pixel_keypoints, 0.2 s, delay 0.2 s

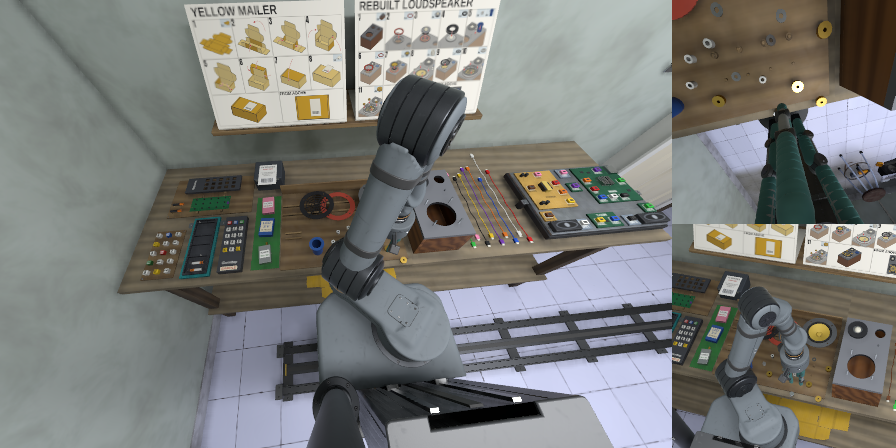R 161 76 766, -1 53 85, 81 -49 31, 28. Base. Camera 1611, 0 -53 -85

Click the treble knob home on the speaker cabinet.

R546527525534555522545544521 B500500500
